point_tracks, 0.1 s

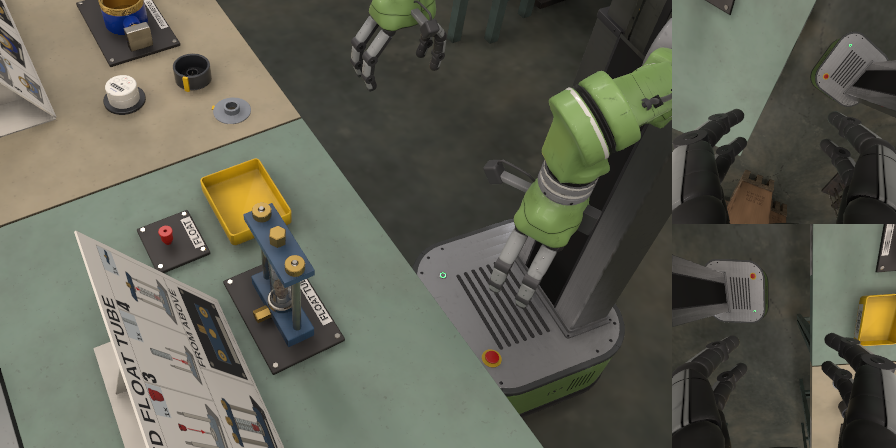R 95 -247 1132, -1 62 78, -90 34 -28, 95, tips 18 -57 147, 18 54 147, -18 54 147, -18 -54 147. L 246 49 922, -5 61 79, 57 -63 53, 94, tips 18 57 147, 18 -53 147, -18 -53 147, -18 53 147. Base. Camera 962, 2 -61 -79
0: (402.2, -1.3, 1.038)
1: (427.8, 55.1, 1.148)
2: (363.3, 75.3, 1.116)
3: (0.018, -0.057, 0.147)
4: (0.018, 0.054, 0.147)
5: (-0.018, 0.054, 0.147)
6: (-0.018, -0.054, 0.147)
10: (554.9, 201.9, 0.827)
11: (546.4, 233.2, 0.952)
12: (507.9, 292.2, 0.892)
13: (0.018, 0.057, 0.147)
14: (0.018, -0.053, 0.147)
15: (-0.018, -0.053, 0.147)
16: (-0.018, 0.053, 0.147)
base: (0.000, 0.000, 0.000)

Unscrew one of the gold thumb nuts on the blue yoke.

0: (369.7, -2.9, 1.008)
1: (395.1, 58.3, 1.113)
2: (335.2, 73.1, 1.089)
3: (0.018, -0.050, 0.147)
4: (0.018, 0.043, 0.147)
5: (-0.018, 0.043, 0.147)
6: (-0.018, -0.043, 0.147)
10: (554.4, 202.3, 0.827)
11: (543.6, 237.4, 0.948)
12: (510.2, 288.4, 0.896)
13: (0.018, 0.050, 0.147)
14: (0.018, -0.042, 0.147)
15: (-0.018, -0.042, 0.147)
16: (-0.018, 0.042, 0.147)
